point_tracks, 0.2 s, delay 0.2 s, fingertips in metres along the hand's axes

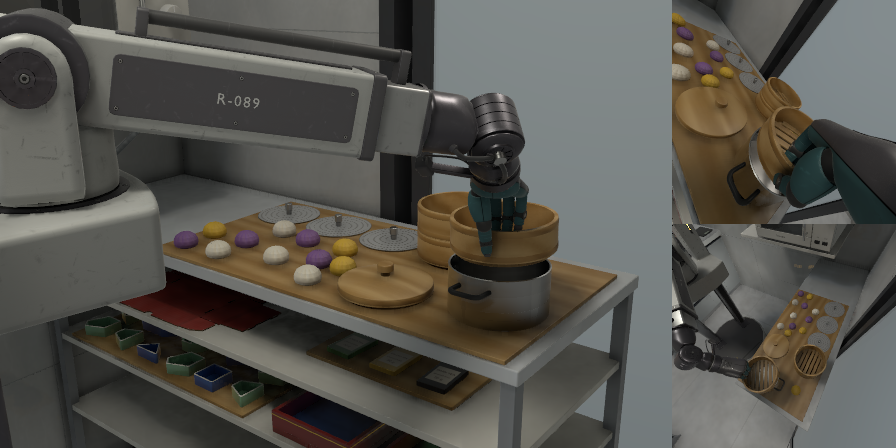R 215 29 1125, 6 93 37, 25 -38 89, 0, tips 13 40 121, 19 57 121, 4 53 122, -12 53 119, -27 58 107. Base. Camera 523, -2 -95 -31
0: (485.5, 163.7, 1.081)
1: (484.1, 246.4, 1.117)
2: (485.3, 240.8, 1.134)
3 thumb: (0.013, 0.040, 0.121)
4 index: (0.019, 0.057, 0.121)
5 middle: (0.004, 0.053, 0.122)
6 ring: (-0.012, 0.053, 0.119)
7 little: (-0.027, 0.058, 0.107)
base: (0.000, 0.000, 0.000)

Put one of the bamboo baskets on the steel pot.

0: (484.3, 178.0, 1.088)
1: (480.7, 259.7, 1.124)
2: (481.9, 254.0, 1.142)
3 thumb: (0.015, 0.071, 0.103)
4 index: (0.020, 0.040, 0.115)
5 middle: (0.005, 0.044, 0.118)
6 ring: (-0.012, 0.048, 0.117)
